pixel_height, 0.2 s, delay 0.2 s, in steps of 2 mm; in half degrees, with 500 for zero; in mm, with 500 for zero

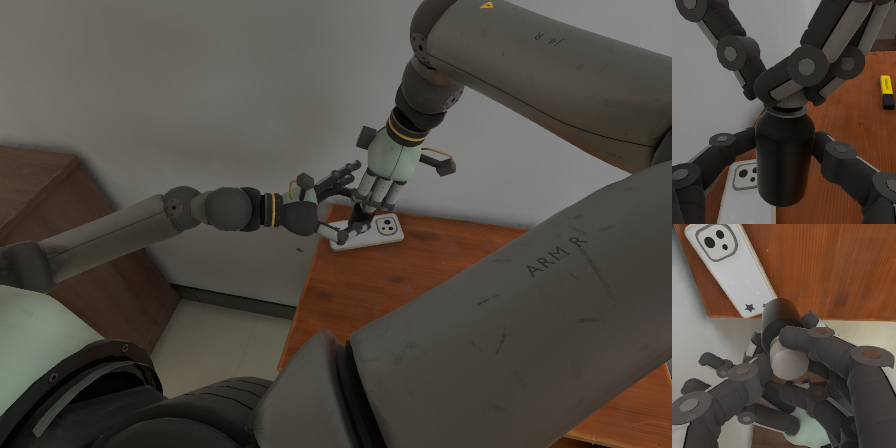R 34 464 460, -32 94 10, -15 6 -99, 20, tips 0 -15 145, 23 6 143, 0 22 147, -23 3 142. L 18 512 463, 96 25 15, 9 24 -97, 34, tips 0 27 144, 23 -91 139, 0 -25 146, -23 -91 139. Camera 1408, -4 76 65, 100 5 0

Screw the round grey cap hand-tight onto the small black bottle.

R370195471476594520485t500519491i500499499m500471488r500500500 L359211448500500500485t500474490i500510506m500538482r500510506
